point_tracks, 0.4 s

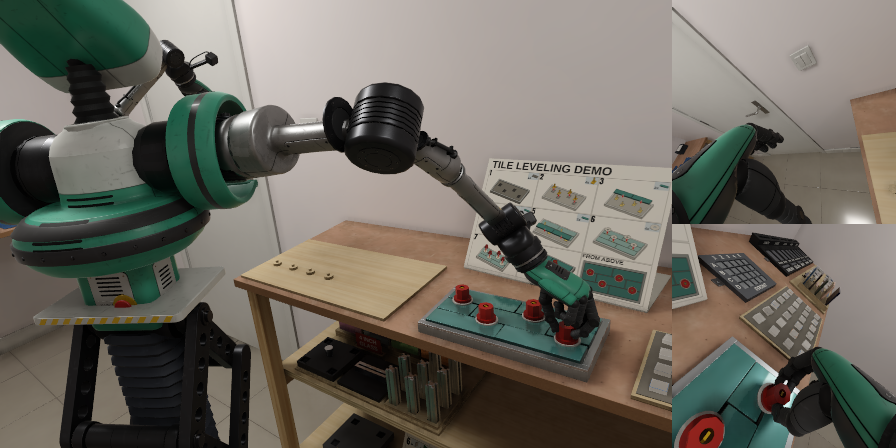R 414 186 827, 14 93 33, 81 9 -58, 19, tips 13 31 124, 24 65 125, 6 63 124, -10 40 61, -21 39 55. L -361 -287 1322, 13 94 33, -18 35 -92, 96, tips 15 12 123, 21 -106 124, 4 -106 125, -13 -107 122, -28 -104 102. Base. Camera 1412, -13 -93 -33
0: (567.2, 266.1, 0.787)
1: (553.6, 324.0, 0.838)
2: (577.2, 328.7, 0.815)
3: (0.013, 0.031, 0.124)
4: (0.024, 0.065, 0.125)
5: (0.006, 0.063, 0.124)
6: (-0.010, 0.040, 0.061)
7: (-0.021, 0.039, 0.055)
10: (199.8, 80.0, 1.283)
11: (200.4, 126.4, 1.269)
12: (217.8, 120.4, 1.376)
13: (0.015, 0.012, 0.123)
14: (0.021, -0.106, 0.124)
15: (0.004, -0.106, 0.125)
16: (-0.013, -0.107, 0.122)
17: (-0.028, -0.104, 0.102)
base: (0.000, 0.000, 0.000)

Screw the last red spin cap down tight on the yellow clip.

0: (566.9, 266.5, 0.789)
1: (560.5, 323.4, 0.840)
2: (568.3, 330.2, 0.818)
3: (0.017, 0.049, 0.117)
4: (0.022, 0.054, 0.121)
5: (0.005, 0.057, 0.121)
6: (-0.010, 0.041, 0.057)
7: (-0.021, 0.039, 0.053)
